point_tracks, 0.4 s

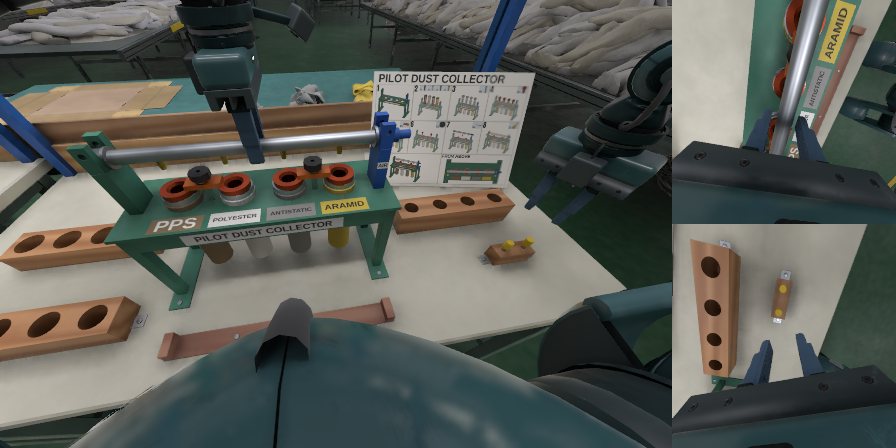R 365 -26 387, 4 66 75, 56 61 -56, 34. L -117 -113 330, 1 66 75, 16 74 -66, 34. Base. Head -10 48. Camera 452, 0 -67 -75
0: (606.1, 144.0, 0.297)
1: (529.6, 199.6, 0.402)
2: (563.4, 217.4, 0.372)
10: (225.0, 43.0, 0.240)
11: (254.4, 155.9, 0.312)
12: (257.1, 137.2, 0.348)
base: (0.000, 0.000, 0.000)
head: (-0.167, 0.842)

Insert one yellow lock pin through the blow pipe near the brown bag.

0: (556.1, 144.5, 0.297)
1: (509.8, 196.2, 0.404)
2: (540.2, 214.0, 0.369)
10: (200.5, -3.5, 0.210)
11: (239.2, 133.6, 0.282)
12: (244.0, 115.0, 0.318)
